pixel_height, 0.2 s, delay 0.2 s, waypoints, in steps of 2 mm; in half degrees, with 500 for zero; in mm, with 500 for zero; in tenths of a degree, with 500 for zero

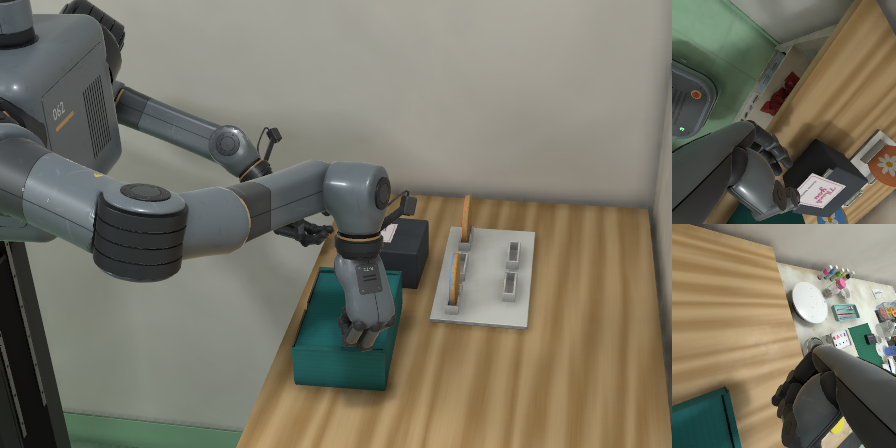R -7 846 1170, -31 89 34, 33 43 -84, 0, tips 23 43 81, 23 47 124, 6 44 75, -13 40 67. L -63 912 1612, 86 9 -49, 8 -100 -5, 26, tips 17 -25 124, 25 -68 125, 6 -68 125, -13 -40 67. Base. Camera 1781, -2 50 87, 100 4 0

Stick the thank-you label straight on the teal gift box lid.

R356333468500499499500t500501500i500501500m500501500r500500500 L337223435500500501484t500491500i499510500m500508500r500499499 B500500500
